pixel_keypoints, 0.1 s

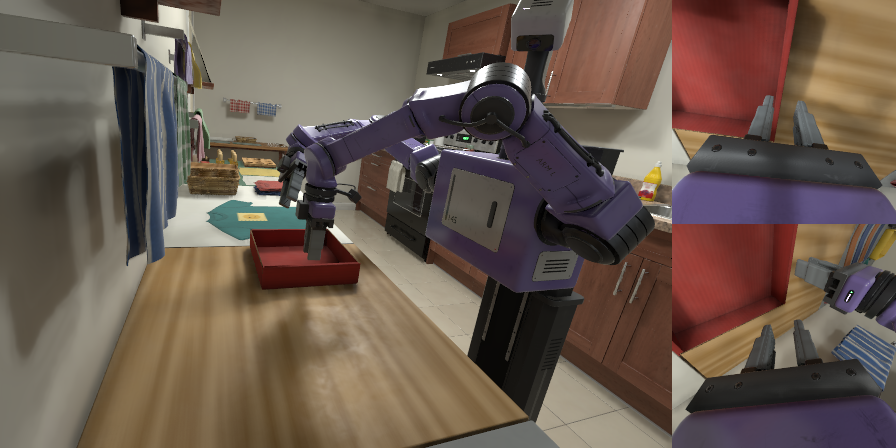R -121 -64 886, -12 83 -54, 58 -38 -72, 29. L -54 61 790, -15 94 30, 30 33 -89, 31. Base. Camera 393, 11 -95 -30

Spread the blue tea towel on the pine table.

R460409499447467499457455499 L492452442478538443474522446 B500500500
